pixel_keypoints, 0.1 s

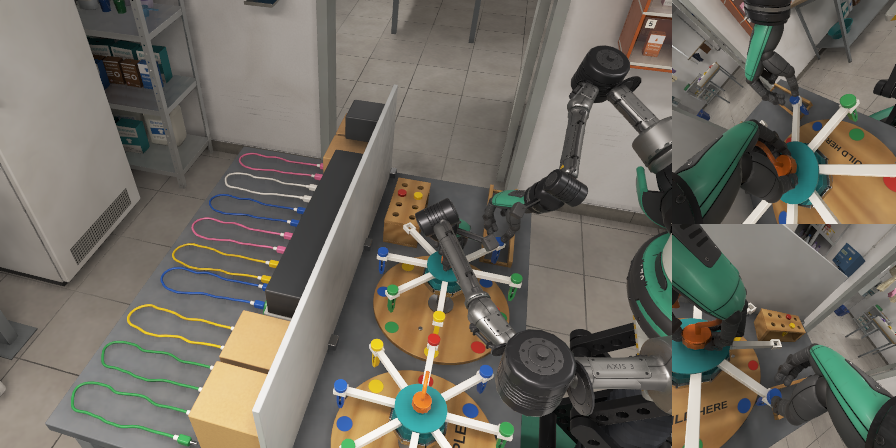R 368 19 1232, -2 74 68, -54 -58 61, 20, tips 15 27 124, 25 60 125, 6 63 125, -10 43 55, -22 42 50. L 251 76 1181, -1 73 68, -54 57 -62, 23, tips 15 -25 124, 20 -62 125, 4 -63 125, -12 -57 122, -28 -60 109. Base. Camera 1023, -1 -73 -68

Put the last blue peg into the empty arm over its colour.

R656428516653498512637480517t500495500i500509500m500506500r500499502l501497503 L621498509609564511615552503t504462484i500521492m501511496r500500500l500500500 B500500500
